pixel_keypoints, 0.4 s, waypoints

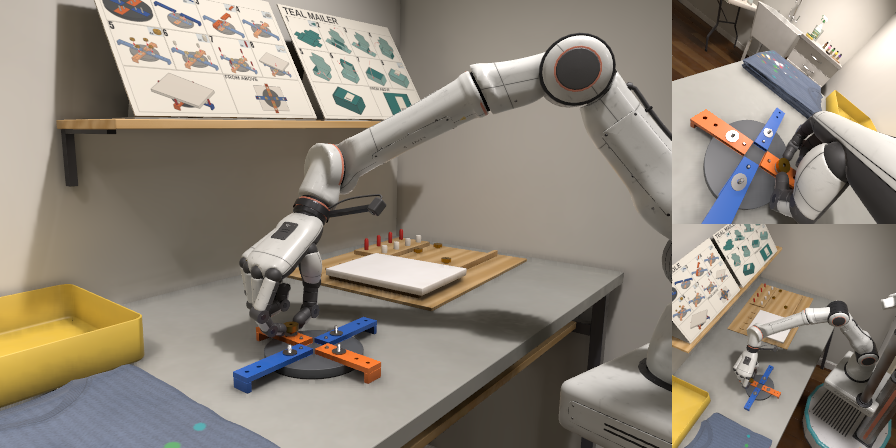R -78 177 895, 1 98 18, -66 14 -74, 11, tips 23 44 154, 25 88 156, 9 64 98, -14 59 89, -31 58 80. Base. Camera 358, 0 -98 -18

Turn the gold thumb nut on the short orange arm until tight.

R450554499457657497446664501t486503500i514496500m500500499r500500500l501500500 B500500500
